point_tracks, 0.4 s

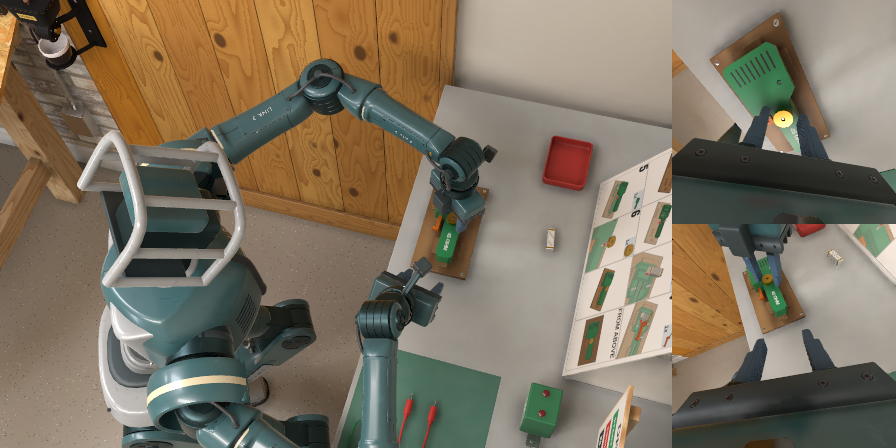R 156 106 1550, 41 -22 89, 87 39 -30, 50. L 229 -13 1666, 5 48 88, 53 73 -43, 38. Base. Camera 1532, -8 -47 -88
0: (399.0, 302.0, 1.443)
1: (404.3, 273.7, 1.560)
2: (439.4, 289.6, 1.539)
10: (457.3, 184.5, 1.561)
11: (461.8, 227.4, 1.654)
12: (444.2, 205.5, 1.679)
base: (0.000, 0.000, 0.000)

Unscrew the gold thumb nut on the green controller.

0: (399.1, 301.9, 1.443)
1: (404.3, 273.7, 1.560)
2: (439.5, 289.5, 1.539)
10: (456.9, 184.3, 1.561)
11: (449.6, 229.1, 1.653)
12: (455.8, 203.5, 1.679)
